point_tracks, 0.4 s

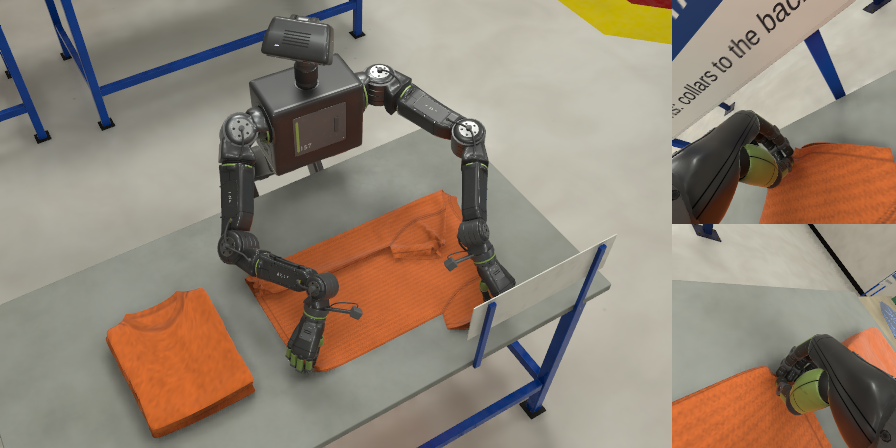R -61 358 1929, 2 64 77, -43 70 -58, 0, tips 17 47 118, 21 60 123, 4 61 123, -12 63 121, -28 65 109. L 413 218 1994, 3 66 75, -64 -56 52, 0, tips 16 -43 122, 21 -56 125, 4 -54 124, -12 -52 122, -28 -53 109. Base. Camera 1721, -1 -64 -77
0: (309.0, 337.3, 1.837)
1: (312.9, 358.7, 1.935)
2: (309.4, 364.9, 1.923)
3: (0.017, 0.047, 0.118)
4: (0.021, 0.060, 0.123)
5: (0.004, 0.061, 0.123)
6: (-0.012, 0.063, 0.121)
7: (-0.028, 0.065, 0.109)
10: (495.8, 277.5, 1.904)
11: (487.1, 302.4, 1.999)
12: (492.8, 307.1, 1.989)
13: (0.016, -0.043, 0.122)
14: (0.021, -0.056, 0.125)
15: (0.004, -0.054, 0.124)
16: (-0.012, -0.052, 0.122)
17: (-0.028, -0.053, 0.109)
base: (0.000, 0.000, 0.000)

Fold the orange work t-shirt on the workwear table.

0: (309.3, 336.7, 1.839)
1: (313.1, 358.0, 1.936)
2: (309.7, 364.2, 1.925)
3: (0.017, 0.048, 0.118)
4: (0.020, 0.055, 0.122)
5: (0.004, 0.059, 0.123)
6: (-0.012, 0.059, 0.121)
7: (-0.028, 0.061, 0.109)
10: (495.8, 277.6, 1.904)
11: (487.2, 302.5, 1.999)
12: (492.8, 307.2, 1.989)
13: (0.017, -0.049, 0.120)
14: (0.021, -0.050, 0.123)
15: (0.004, -0.053, 0.123)
16: (-0.012, -0.051, 0.122)
